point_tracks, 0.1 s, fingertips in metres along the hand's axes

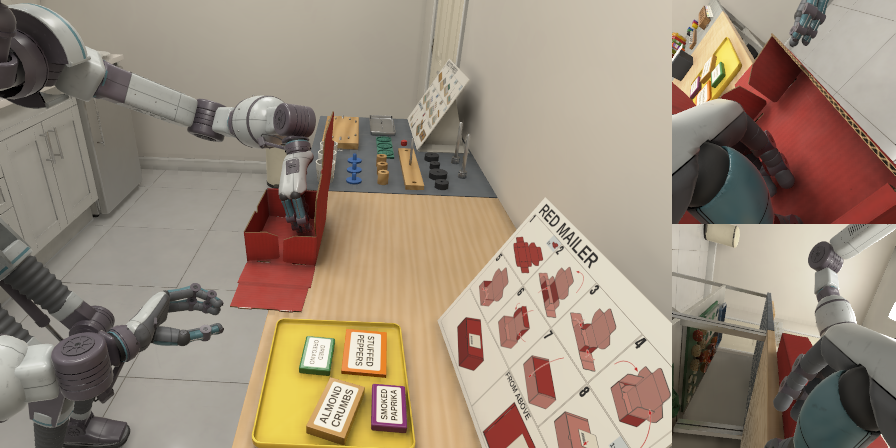R -249 189 982, 91 9 41, -25 -68 69, 30, tips 22 33 153, 30 83 155, 6 83 155. L -83 -7 1226, 23 84 49, 9 -52 85, 29, tips 21 -33 153, 30 -81 154, 5 -83 154. Base. Camera 1460, 3 -88 -47
0: (148.1, 316.2, 0.933)
1: (212.3, 327.0, 0.965)
2: (210.6, 307.0, 1.000)
3 thumb: (0.022, 0.033, 0.153)
4 index: (0.030, 0.083, 0.155)
5 middle: (0.006, 0.083, 0.155)
10: (288.7, 178.0, 1.167)
11: (303.4, 215.3, 1.247)
12: (300.6, 225.3, 1.206)
13 thumb: (0.021, -0.033, 0.153)
14 index: (0.030, -0.081, 0.154)
15 middle: (0.005, -0.083, 0.154)
base: (0.000, 0.000, 0.000)

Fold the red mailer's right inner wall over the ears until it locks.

0: (168.4, 317.5, 0.931)
1: (232.1, 328.5, 0.963)
2: (229.6, 308.2, 0.998)
4 index: (0.030, 0.083, 0.154)
10: (289.3, 183.5, 1.174)
11: (304.0, 219.2, 1.257)
12: (300.9, 230.7, 1.211)
13 thumb: (0.021, -0.032, 0.153)
14 index: (0.032, -0.092, 0.156)
